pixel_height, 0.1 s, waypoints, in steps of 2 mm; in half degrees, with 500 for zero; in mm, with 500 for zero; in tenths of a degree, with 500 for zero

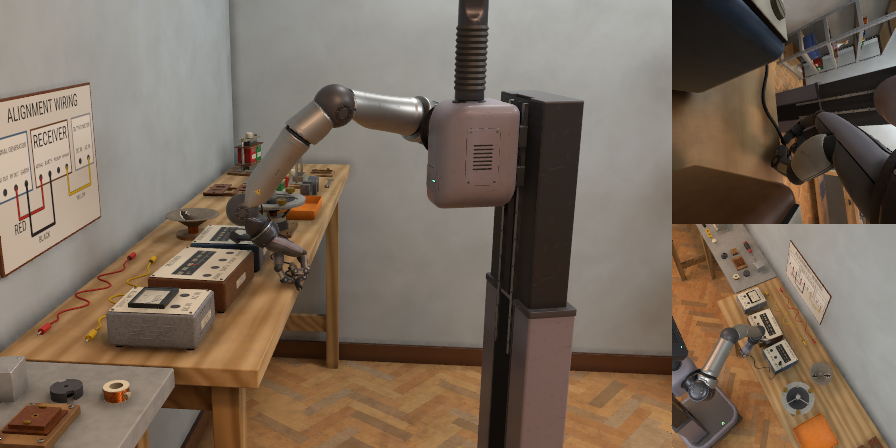R -92 560 1543, 15 95 -29, 89 0 46, 0, tips 14 36 90, 15 53 92, 6 36 63, -9 34 55. Base. Camera 1418, 0 26 96, 100 0 0

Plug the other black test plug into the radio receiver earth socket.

R293284429500501500501t502507494i501488494m500500497r500500498 B500500500
